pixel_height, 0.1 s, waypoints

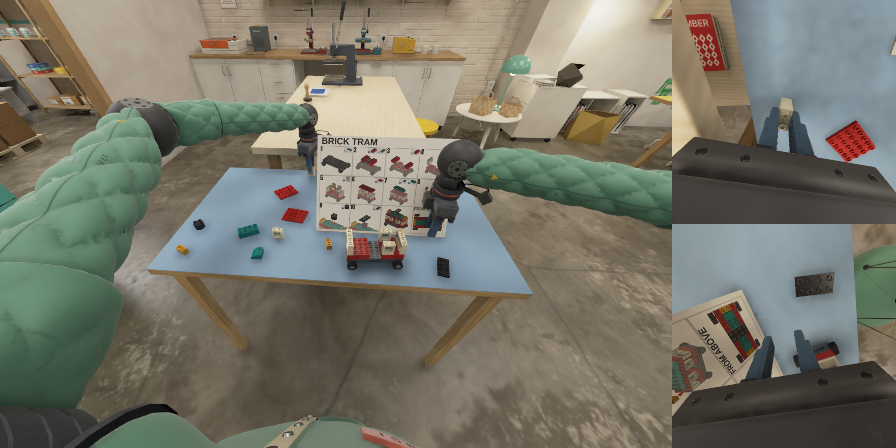R 270 448 452, 0 100 0, -19 0 -98, 29. L -110 491 870, 0 100 0, -34 0 -94, 14. Base. Head 6 43. Camera 539, 0 69 72, 100 0 0

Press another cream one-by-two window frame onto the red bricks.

R431227092499500500500 L309151116500499501486 B500500500 E504500
